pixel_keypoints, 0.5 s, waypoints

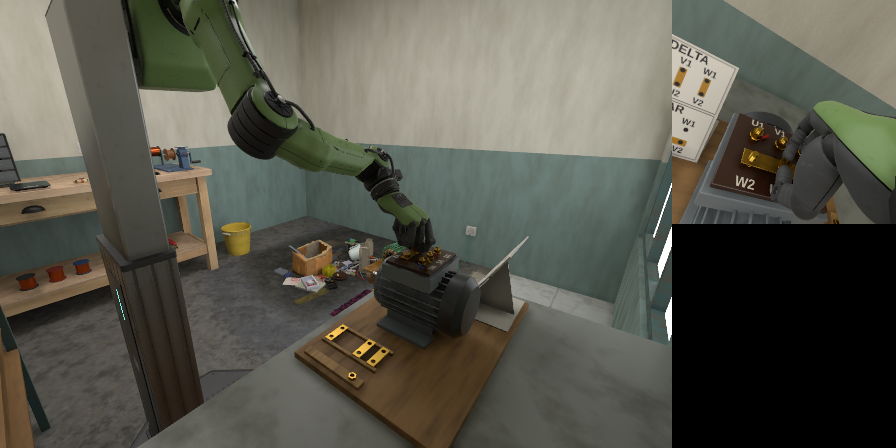R 173 63 685, 12 96 26, 56 15 -82, 2, tips 17 35 105, 19 58 107, 6 45 62, -10 43 56. Base. Camera 469, -1 -95 -32

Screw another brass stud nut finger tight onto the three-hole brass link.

R566462517577538499577542504t501505498i501494497m500500500r500501500 B500500500
